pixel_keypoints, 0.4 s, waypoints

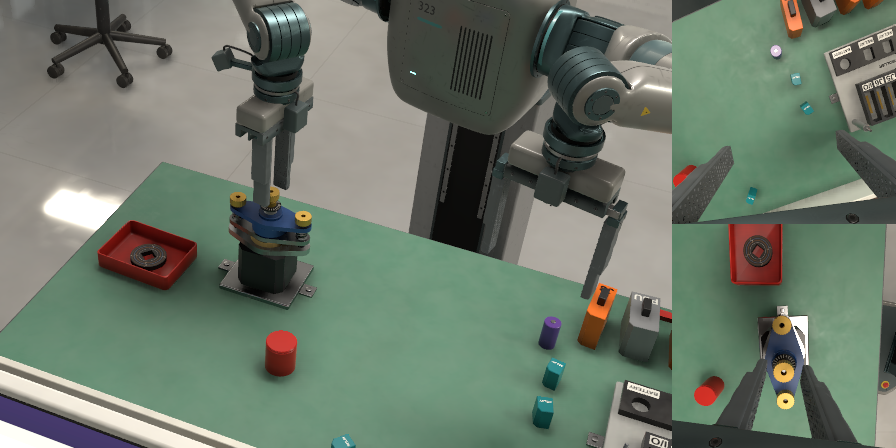R -96 -54 1465, -8 78 62, 52 -50 69, 42. L 257 50 1243, -8 78 62, 83 40 -40, 128. Camera 1051, 8 -78 -62

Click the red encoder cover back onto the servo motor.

R442326463422453458455411471 L721443500754593500649522500
